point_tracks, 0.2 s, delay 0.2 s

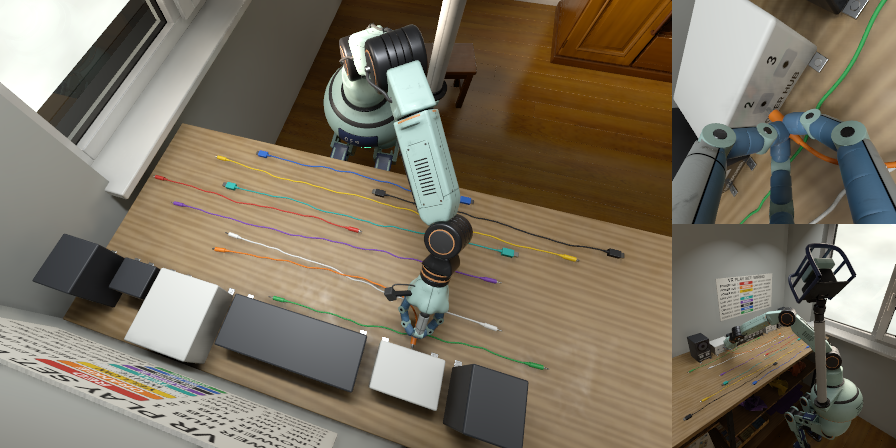R 178 244 780, -15 88 45, 28 -40 87, 0, tips 0 -3 140, 10 2 144, -10 2 144. Base. Camera 1649, -6 -41 -91
0: (429.1, 289.3, 0.725)
1: (414.4, 334.9, 0.771)
2: (415.1, 328.9, 0.788)
3: (0.000, -0.003, 0.140)
4: (0.010, 0.002, 0.144)
5: (-0.010, 0.002, 0.144)
base: (0.000, 0.000, 0.000)

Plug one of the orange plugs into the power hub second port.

0: (428.2, 293.6, 0.721)
1: (413.0, 343.0, 0.756)
2: (414.6, 329.6, 0.794)
3: (0.000, 0.012, 0.129)
4: (-0.021, -0.012, 0.117)
5: (0.020, -0.011, 0.118)
